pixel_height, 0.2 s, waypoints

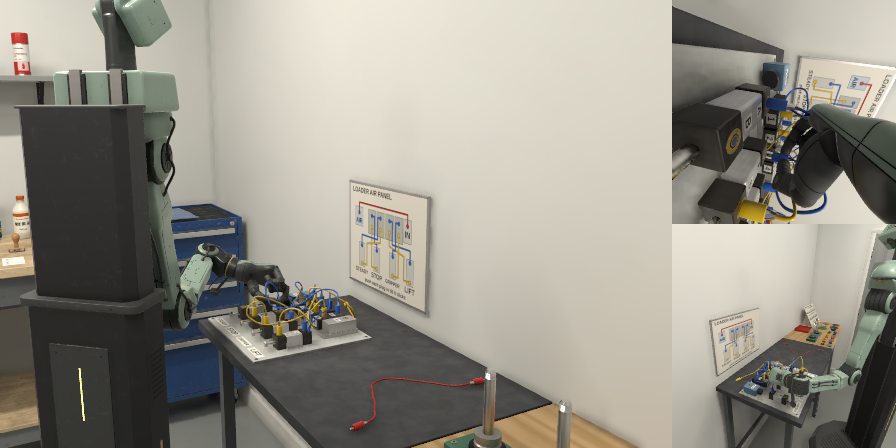R -166 583 1816, 58 49 -64, 77 -10 62, 1, tips 21 40 129, 25 67 131, 8 54 75, -14 52 67. Base. Camera 651, 0 19 98, 100 0 0

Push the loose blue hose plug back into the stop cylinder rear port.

R279301068500500500499t502508497i501491495m500500500r500499500 B500500500
